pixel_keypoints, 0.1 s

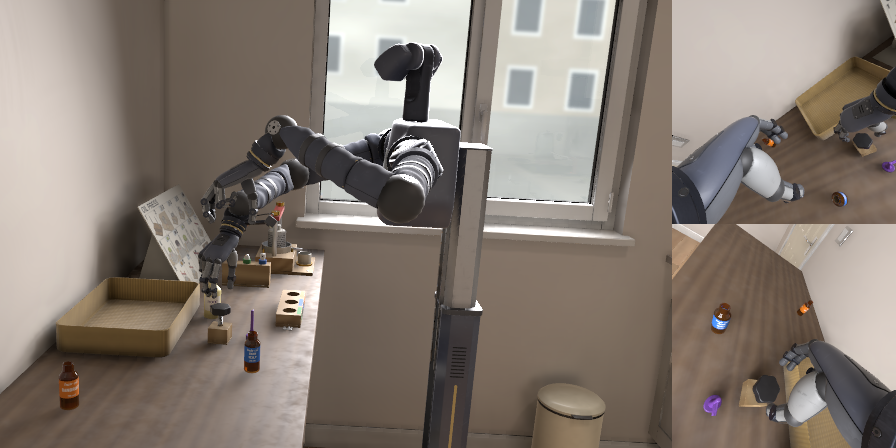R -287 160 1683, -6 97 22, -46 17 -87, 61, tips 15 9 124, 24 84 125, 6 84 125, -10 40 66, -21 40 59. L -231 -15 1497, -5 97 22, 100 5 3, 73, tips 15 -3 125, 24 -91 126, 7 -91 125, -10 -40 66, -22 -39 59. Base. Camera 682, 6 -97 -22

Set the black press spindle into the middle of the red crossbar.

R386533502393594506377609498t501499500i500500500m500500500r500500500l500500500 L397409500418490500373487500t500501500i500500500m500500500r500500500l500500500 B500500500
